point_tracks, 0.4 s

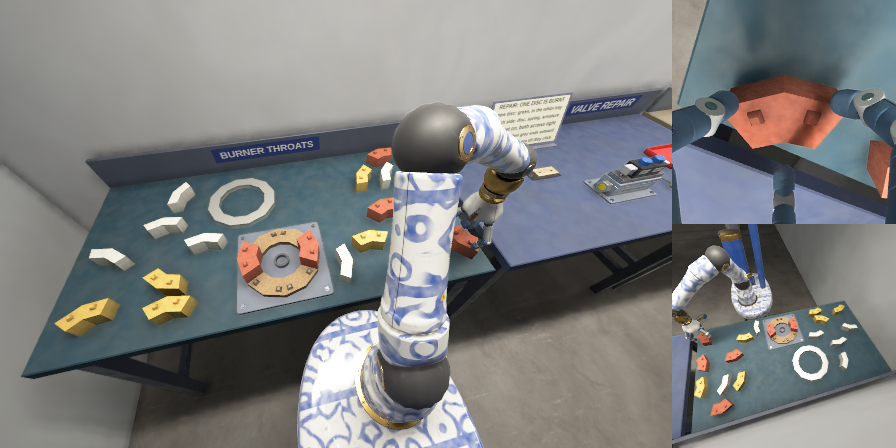R 372 24 722, 1 62 79, -21 -77 61, 74, tips 0 -44 147, 39 23 147, -39 22 147. Base. Camera 654, 0 -62 -78
0: (484.5, 202.9, 0.628)
1: (474.0, 245.0, 0.694)
2: (457.0, 219.1, 0.751)
3: (0.000, -0.044, 0.147)
4: (0.039, 0.023, 0.147)
5: (-0.039, 0.022, 0.147)
base: (0.000, 0.000, 0.000)

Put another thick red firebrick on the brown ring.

0: (479.3, 210.4, 0.650)
1: (468.6, 248.9, 0.720)
2: (454.4, 226.4, 0.770)
3: (0.000, -0.039, 0.146)
4: (0.034, 0.020, 0.146)
5: (-0.033, 0.019, 0.147)
